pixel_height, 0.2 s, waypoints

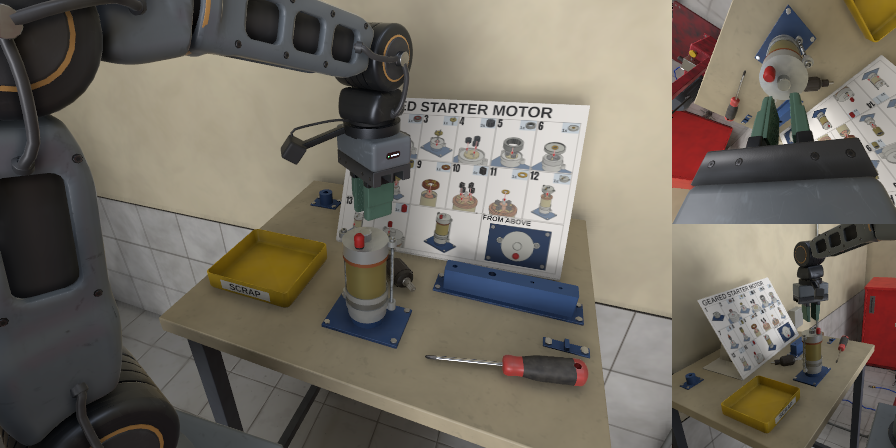R 35 264 488, 0 100 0, -44 0 90, 17. Base. Camera 471, -3 51 86, 100 6 0

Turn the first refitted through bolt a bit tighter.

R378205208500448501500 B500500500
